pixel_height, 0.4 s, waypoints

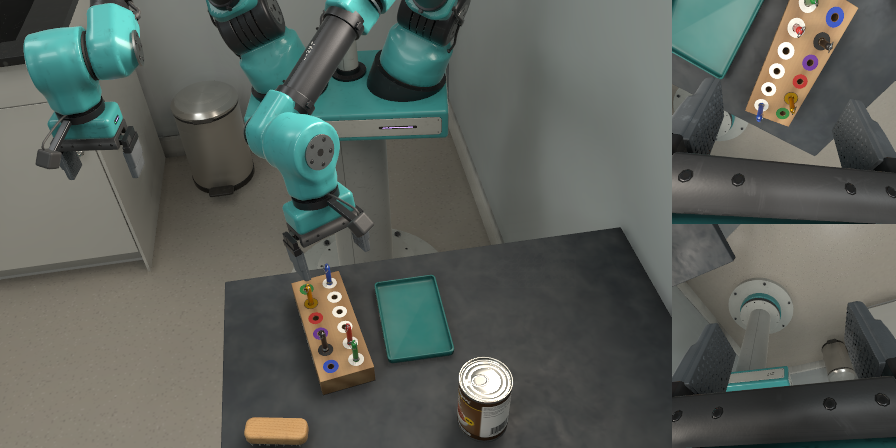R -430 660 854, 0 100 0, -100 0 7, 94. L -83 774 737, 12 98 -19, -87 1 -49, 94. Camera 968, -7 69 72, 100 10 0

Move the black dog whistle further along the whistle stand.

done
